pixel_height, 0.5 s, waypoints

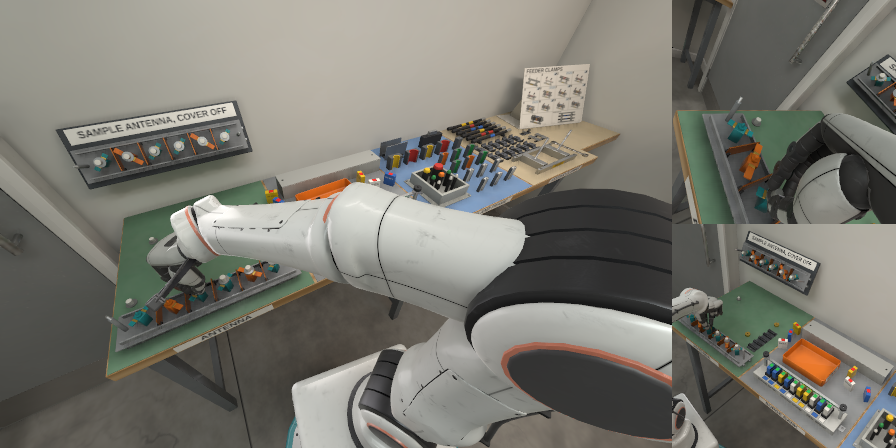R -339 523 312, -5 100 5, -91 -7 41, 3, tips 22 52 176, 33 77 177, 9 75 177, -14 61 79, -31 59 72. Base. Camera 611, 0 71 70, 100 0 0

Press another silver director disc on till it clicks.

R193285087500500500503t500499500i500502500m500502500r500500500l501499500 B500500500
